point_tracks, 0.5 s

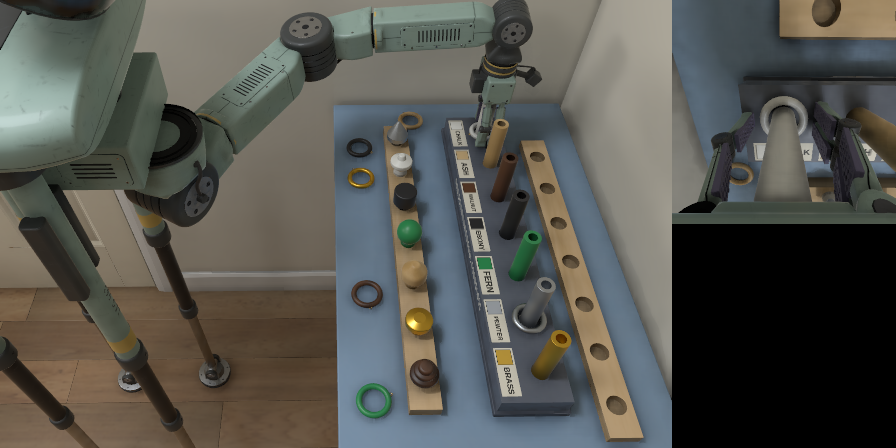R 311 -205 1234, 0 62 78, 1 78 -62, 69. Base. Camera 901, 0 -62 -78
0: (495.0, 79.0, 1.140)
1: (479.4, 111.5, 1.261)
2: (486.7, 140.3, 1.206)
base: (0.000, 0.000, 0.000)

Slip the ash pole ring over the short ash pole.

0: (490.1, 69.3, 1.125)
1: (474.8, 103.0, 1.247)
2: (482.0, 132.1, 1.191)
